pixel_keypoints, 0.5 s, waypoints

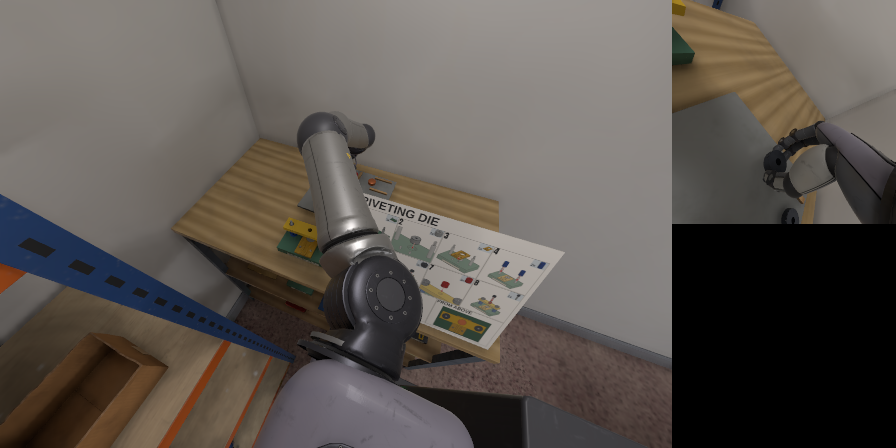R -14 -178 815, 0 56 83, -92 -32 22, 22, tips 12 22 104, 20 56 106, 5 56 105, -8 35 48. Base. Head -67 55. Camera 649, 0 -57 -82

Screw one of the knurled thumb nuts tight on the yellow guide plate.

R494393439498436452491436441t502516496i498490498m500495499r500501499 B500500500
